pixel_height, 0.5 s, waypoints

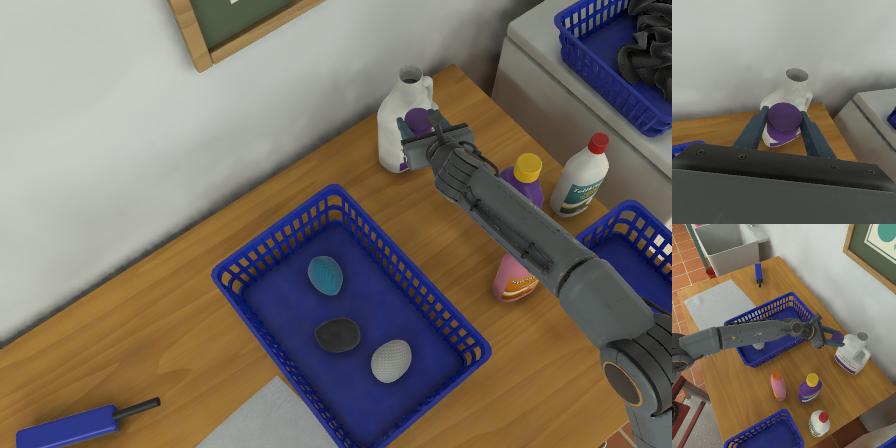R 80 1132 801, -22 53 82, 96 0 26, 57. Camera 1393, -7 89 45, 100 8 0

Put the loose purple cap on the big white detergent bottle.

R412067337500451500490
